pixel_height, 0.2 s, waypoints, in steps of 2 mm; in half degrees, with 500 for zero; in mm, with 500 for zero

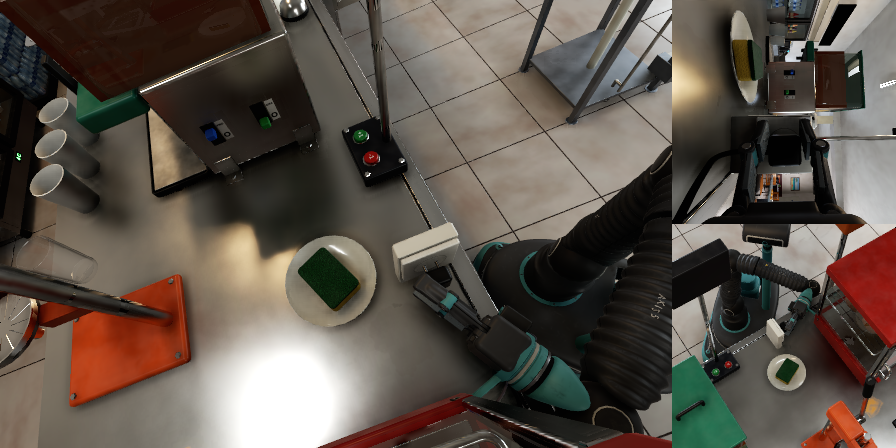R 33 487 117, -74 -2 67, -1 -100 -4, 39. Camera 1521, -18 89 42, 98 20 0

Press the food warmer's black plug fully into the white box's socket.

R420278517500498500491
